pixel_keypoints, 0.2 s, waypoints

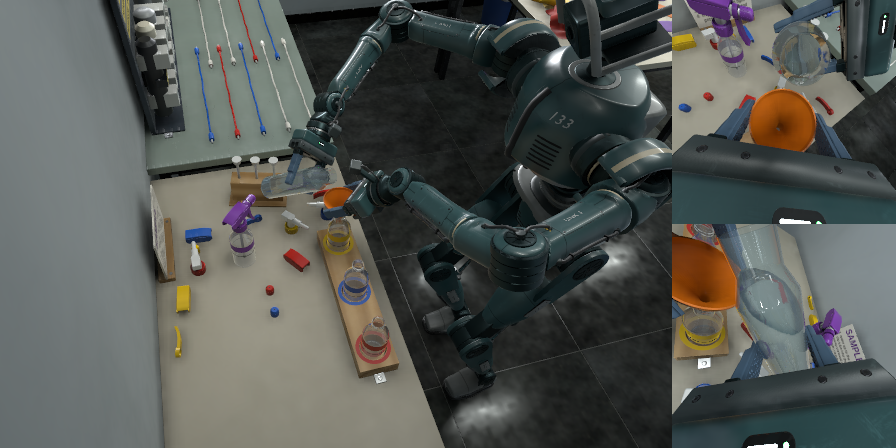R -86 -94 1219, -33 94 -11, -68 -32 -66, 55. L 7 -54 1196, -66 12 74, 50 -66 56, 79. Base. Camera 1087, 4 -63 -78

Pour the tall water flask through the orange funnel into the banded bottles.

R480376508474451507453436511 L540454503512448501493485504 B501500500
